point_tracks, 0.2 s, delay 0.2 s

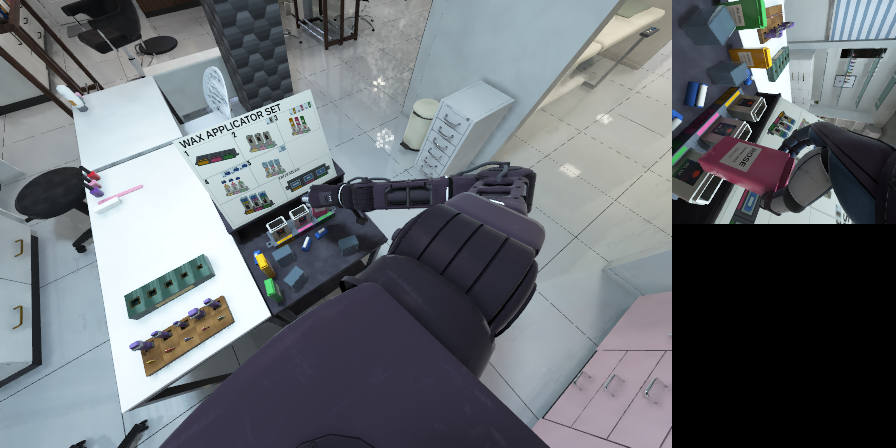R -56 -86 686, -21 -32 92, -96 25 -13, 47, tips 13 8 105, 20 67 105, 6 67 105, -8 35 50, -18 34 45. Base. Head -44 61. Camera 783, 0 -48 -87
0: (323.0, 204.4, 0.575)
1: (327.1, 192.4, 0.690)
2: (305.9, 197.4, 0.681)
3: (0.013, 0.008, 0.105)
4: (0.020, 0.067, 0.105)
5: (0.006, 0.067, 0.105)
6: (-0.008, 0.035, 0.050)
7: (-0.018, 0.034, 0.045)
base: (0.000, 0.000, 0.000)
head: (-0.766, 1.064)

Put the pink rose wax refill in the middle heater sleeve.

0: (306.5, 197.0, 0.584)
1: (302.6, 187.9, 0.697)
2: (287.4, 195.1, 0.683)
3: (0.013, 0.014, 0.105)
4: (0.020, 0.065, 0.105)
5: (0.006, 0.063, 0.104)
